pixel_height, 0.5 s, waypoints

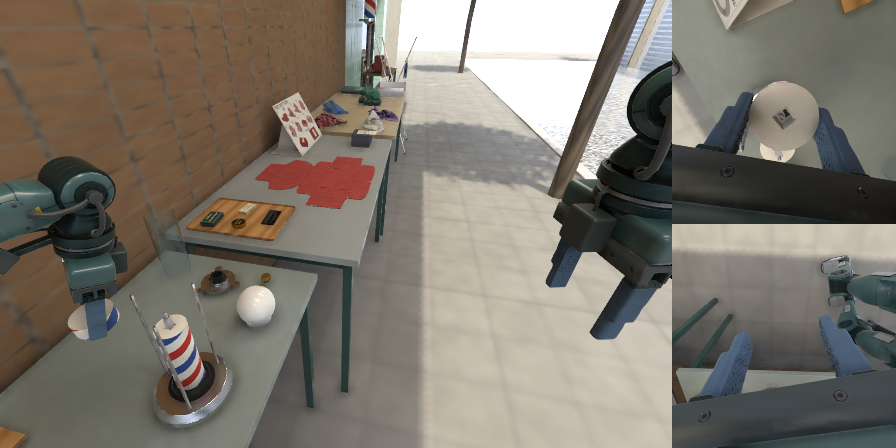R 267 254 250, 0 100 0, 4 0 -100, 64. L -364 370 331, -22 97 -13, -66 -5 75, 57. Base. Head -8 32. Camera 685, 0 53 85, 100 0 0

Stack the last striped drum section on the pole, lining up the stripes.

R580299431500500500500 L154282316492531503499
